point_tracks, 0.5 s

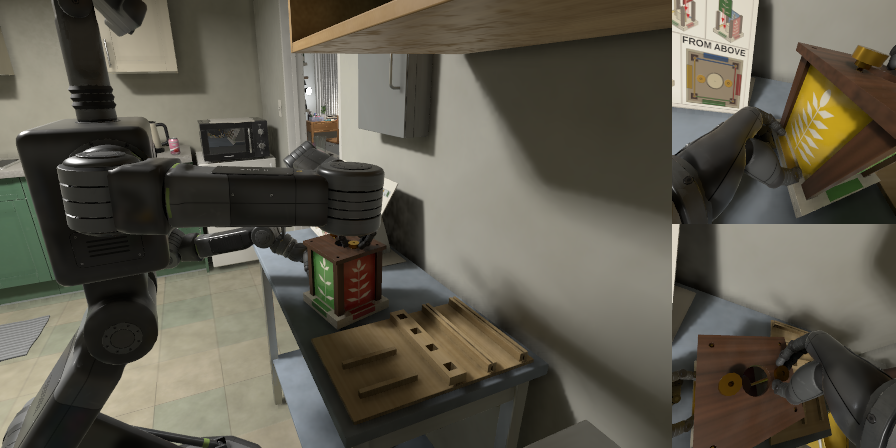R 41 43 889, 2 94 35, 100 0 -6, 21, tips 15 29 124, 24 64 125, 6 66 125, -10 43 56, -22 42 51. L -19 155 1033, 45 81 -37, -82 22 -52, 38, tips 17 -10 124, 16 -83 126, 6 -44 73, -10 -40 65, -21 -39 58. Base. Camera 540, -2 -94 -35
0: (352.2, 192.4, 0.847)
1: (343.7, 241.1, 0.890)
2: (361.1, 241.2, 0.888)
3: (0.015, 0.029, 0.124)
4: (0.024, 0.064, 0.125)
5: (0.006, 0.066, 0.125)
6: (-0.010, 0.043, 0.056)
7: (-0.022, 0.042, 0.051)
10: (309.6, 243.1, 1.078)
11: (319.4, 282.4, 1.018)
12: (336.9, 276.1, 1.048)
13: (0.017, -0.010, 0.124)
14: (0.016, -0.083, 0.126)
15: (0.006, -0.044, 0.073)
16: (-0.010, -0.040, 0.065)
17: (-0.021, -0.039, 0.058)
base: (0.000, 0.000, 0.000)

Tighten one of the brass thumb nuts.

0: (352.5, 192.5, 0.846)
1: (346.8, 245.2, 0.867)
2: (358.1, 238.0, 0.907)
3: (0.015, 0.024, 0.124)
4: (0.024, 0.069, 0.125)
5: (0.006, 0.070, 0.125)
6: (-0.010, 0.043, 0.057)
7: (-0.021, 0.041, 0.051)
10: (309.6, 244.3, 1.077)
11: (318.8, 284.0, 1.017)
12: (337.0, 277.5, 1.048)
13: (0.015, -0.009, 0.124)
14: (0.015, -0.084, 0.126)
15: (0.006, -0.044, 0.072)
17: (-0.021, -0.040, 0.058)
